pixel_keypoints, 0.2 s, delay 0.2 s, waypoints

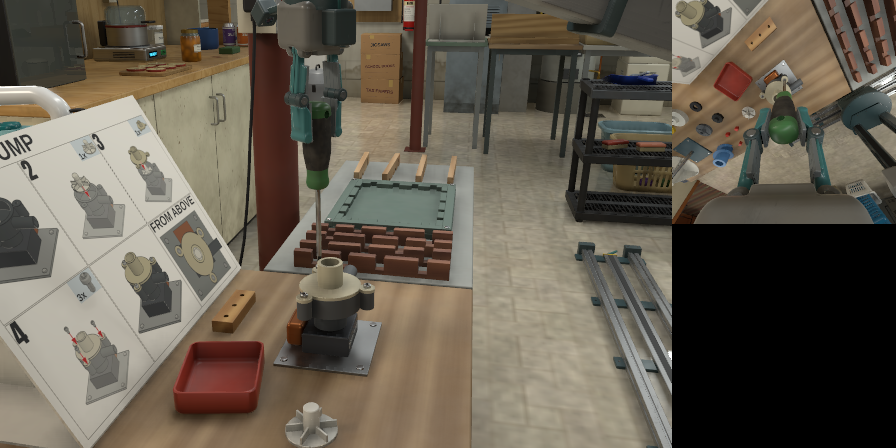R -22 -112 716, 0 94 35, 72 -25 65, 32. Base. Camera 407, 0 -94 -35

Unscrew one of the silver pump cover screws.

R480190501481357511481352490 B500499500
